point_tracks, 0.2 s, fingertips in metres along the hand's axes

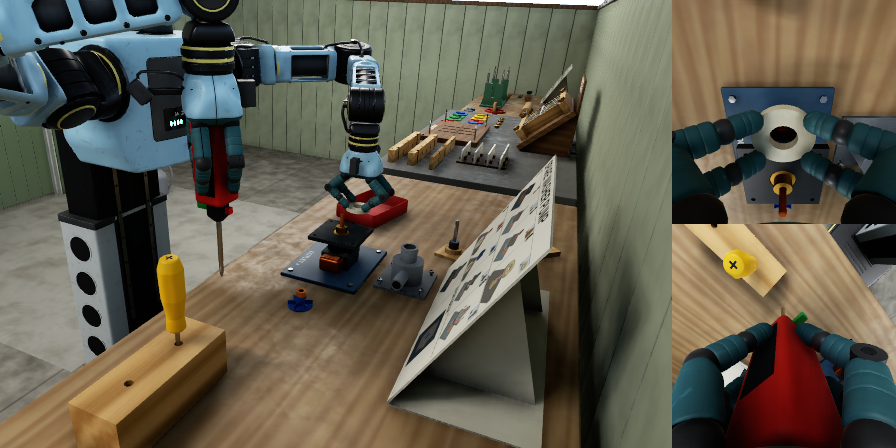R -152 -56 635, -4 91 42, -35 -40 84, 17, tips 19 -16 129, 19 17 130, -19 18 130, -19 -17 130. L 47 -28 1054, -5 92 39, 91 20 -36, 27, tips 19 21 109, 19 -22 109, -19 -22 109, -19 21 108. Base. Camera 1326, 5 -92 -39
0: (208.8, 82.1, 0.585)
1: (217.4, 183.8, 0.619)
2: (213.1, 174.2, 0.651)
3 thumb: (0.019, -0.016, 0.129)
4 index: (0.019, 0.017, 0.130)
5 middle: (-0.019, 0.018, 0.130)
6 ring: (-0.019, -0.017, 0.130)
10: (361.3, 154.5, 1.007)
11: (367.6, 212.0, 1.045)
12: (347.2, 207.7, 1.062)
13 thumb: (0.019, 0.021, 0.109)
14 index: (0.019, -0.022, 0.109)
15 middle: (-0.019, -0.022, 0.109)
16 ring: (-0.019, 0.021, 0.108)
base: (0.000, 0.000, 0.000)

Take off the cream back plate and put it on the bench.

0: (208.7, 81.1, 0.585)
1: (216.4, 180.8, 0.626)
2: (213.8, 175.2, 0.644)
3 thumb: (0.018, 0.013, 0.112)
4 index: (0.021, -0.025, 0.099)
5 middle: (-0.019, -0.025, 0.099)
6 ring: (-0.019, 0.025, 0.098)
10: (367.7, 164.6, 1.057)
11: (370.6, 218.3, 1.099)
12: (357.2, 215.4, 1.111)
13 thumb: (0.019, 0.016, 0.107)
14 index: (0.019, -0.015, 0.105)
15 middle: (-0.019, -0.015, 0.106)
16 ring: (-0.019, 0.015, 0.106)
base: (0.000, 0.000, 0.001)
